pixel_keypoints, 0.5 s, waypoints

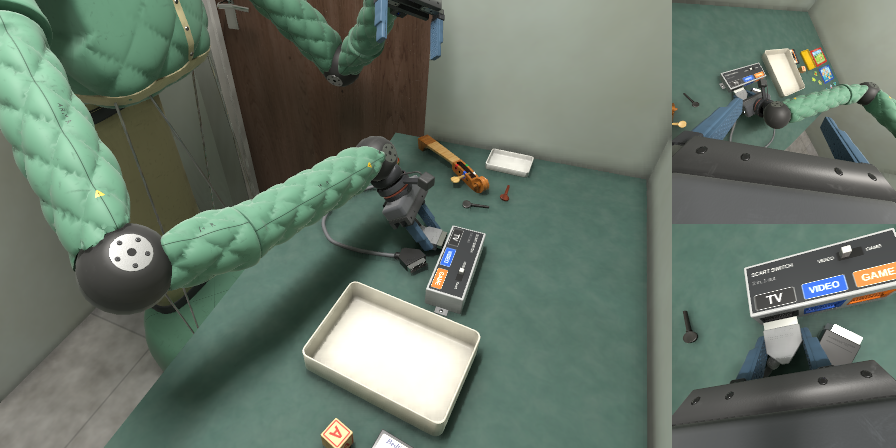R 199 25 978, 59 74 33, -42 63 -65, 46. L 134 -329 844, -4 99 -14, -88 -9 -46, 110. Camera 725, -7 -73 -68

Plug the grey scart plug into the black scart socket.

R568454495602506492594532498 L573144500542215500600244500
